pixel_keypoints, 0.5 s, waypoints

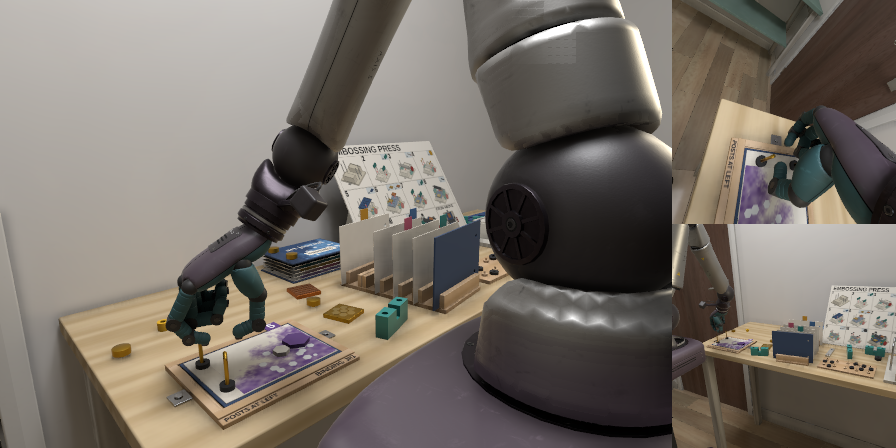R -131 137 493, 3 98 21, -94 10 -34, 12, tips 18 27 107, 17 66 108, 7 43 74, -10 40 66, -21 39 59. Base. Camera 298, -3 -98 -21

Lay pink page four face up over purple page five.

R375494489401643491368651488t500500500i500501501m500500500r500500500l500500500 B500500500
